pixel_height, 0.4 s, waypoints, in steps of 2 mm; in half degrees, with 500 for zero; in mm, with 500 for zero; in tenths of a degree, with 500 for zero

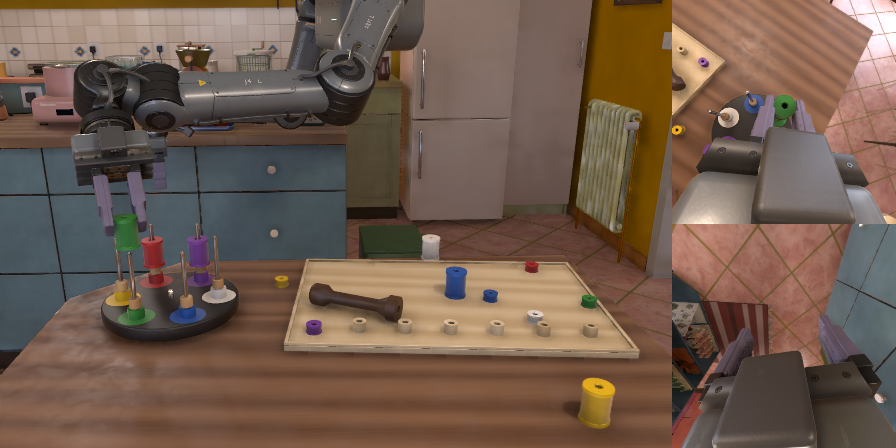R -485 409 1628, 0 100 0, -28 0 96, 94. L -266 235 725, 30 69 -66, -91 0 -41, 28. Base. Camera 1247, 0 31 95, 100 1 0

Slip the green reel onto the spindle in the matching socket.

R159179419 L126233498500500500495 B500500500
